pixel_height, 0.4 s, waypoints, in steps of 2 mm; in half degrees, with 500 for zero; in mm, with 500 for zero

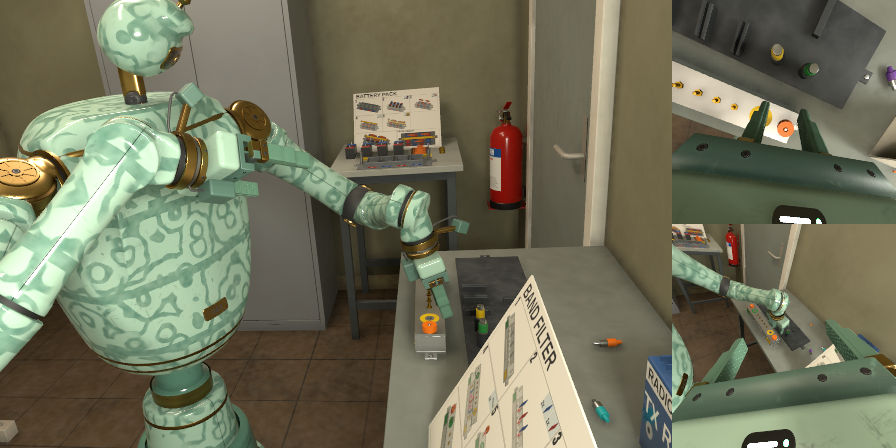R -104 192 757, 70 36 62, 71 -42 -56, 110. L 154 531 967, 27 96 1, 6 -1 -100, 40. Camera 1469, -3 34 94, 100 10 0

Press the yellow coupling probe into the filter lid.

R273174638 L463297470508474454501
